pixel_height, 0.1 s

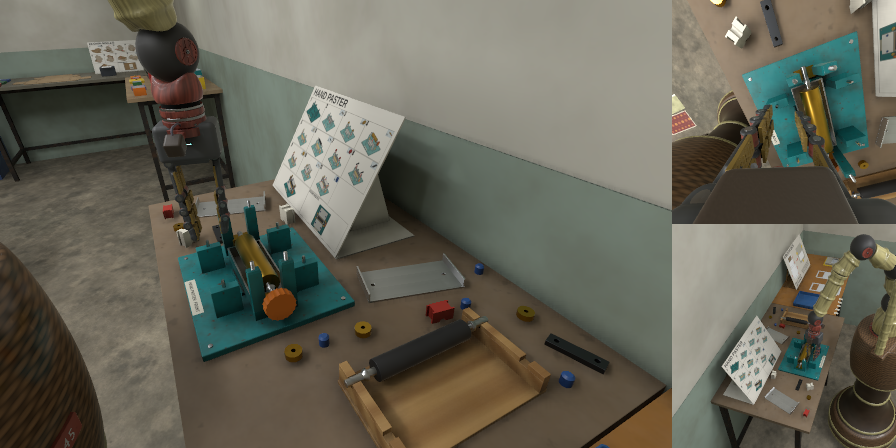R -235 317 586, 1 100 0, 98 -1 17, 36. Base. Camera 433, -2 49 87, 100 3 0

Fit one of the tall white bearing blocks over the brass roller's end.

R192218117500518501500 B500500500
